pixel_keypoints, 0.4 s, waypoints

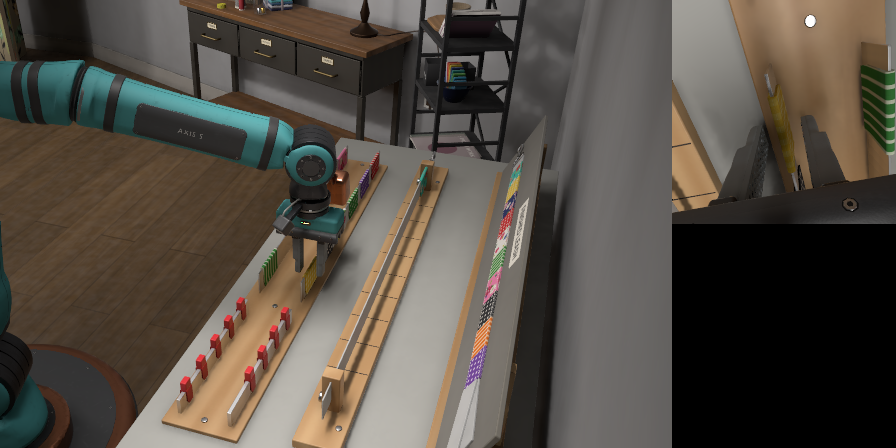R -47 77 1298, -2 85 53, -96 -18 24, 30. Camera 799, 2 -85 -53

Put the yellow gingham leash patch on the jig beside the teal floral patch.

R474482502486569502460562502
